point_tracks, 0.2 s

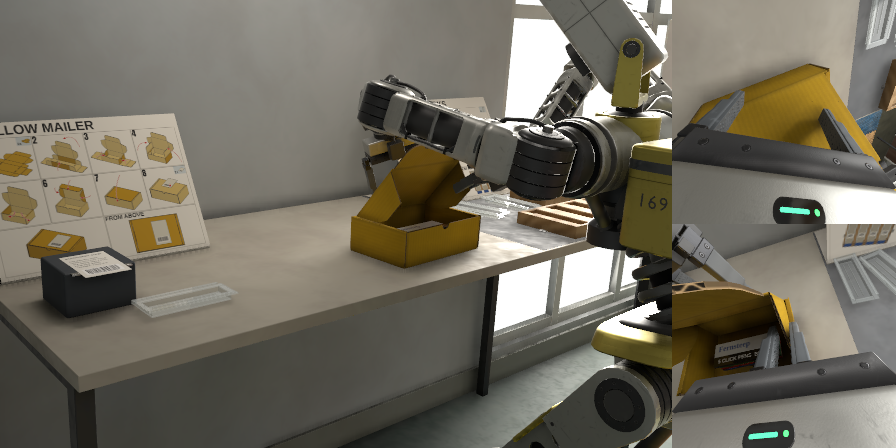R 276 -81 1653, -58 36 73, 75 -12 65, 16. L 140 -83 1667, 23 89 40, 94 -30 13, 105. Base. Camera 474, 4 -96 -26
0: (502.7, 162.7, 1.565)
1: (456.5, 186.3, 1.641)
2: (467.1, 184.9, 1.664)
10: (388.0, 133.9, 1.619)
11: (425.2, 176.6, 1.675)
12: (372.2, 193.4, 1.659)
base: (0.000, 0.000, 0.000)

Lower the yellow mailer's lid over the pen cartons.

0: (503.8, 159.1, 1.563)
1: (456.4, 184.1, 1.635)
2: (469.8, 182.3, 1.665)
10: (388.5, 137.9, 1.622)
11: (425.9, 180.3, 1.678)
12: (372.9, 197.3, 1.662)
